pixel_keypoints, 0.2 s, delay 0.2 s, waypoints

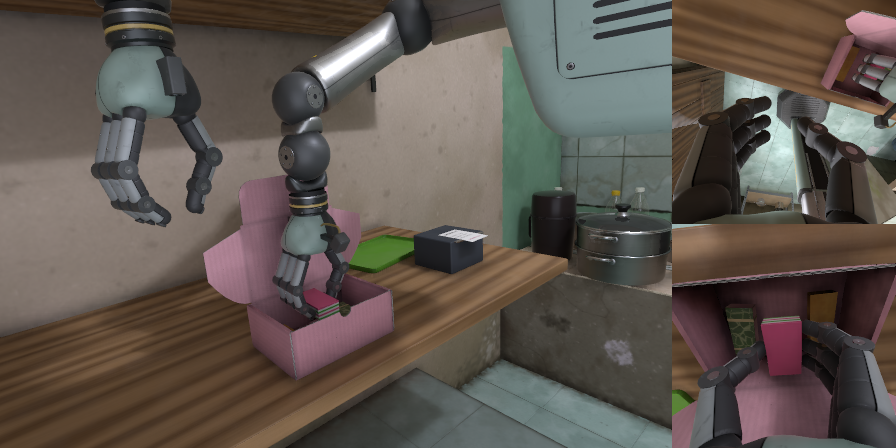R -32 122 658, 6 96 26, -79 21 -57, 38, tips 0 -28 145, 23 27 146, 0 27 147, -23 27 146. L -168 -22 413, 9 97 22, 65 -23 73, 30, tips 0 25 145, 23 -23 147, 0 -23 147, -23 -23 147. Base. Camera 332, -9 -97 -22

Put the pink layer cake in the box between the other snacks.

R476525510492622503470634516t500504499i500498500m500499500r500498500 L314284500359460500313474500t500501500i500501500m500501500r500501500 B500500500
